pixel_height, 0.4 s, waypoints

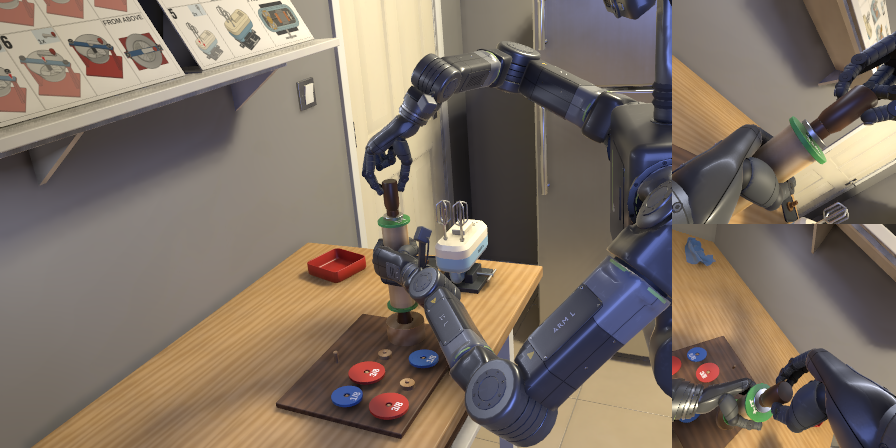R 56 402 1253, 1 100 -1, -99 1 12, 23, tips 14 28 124, 24 66 125, 6 65 125, -10 41 58, -21 40 53. L 67 534 1287, 31 0 95, 95 0 -31, 5, tips 15 -31 122, 21 -57 123, 5 -46 120, -12 -52 120, -27 -82 110. Base. Camera 751, -4 35 94, 99 12 0

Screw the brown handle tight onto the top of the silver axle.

R388185349501616500486t504513497i498493498m499494498r499501498l500500499 L399241215500500500495t501475491i500511497m500502499r500504499l500499500 B500500500
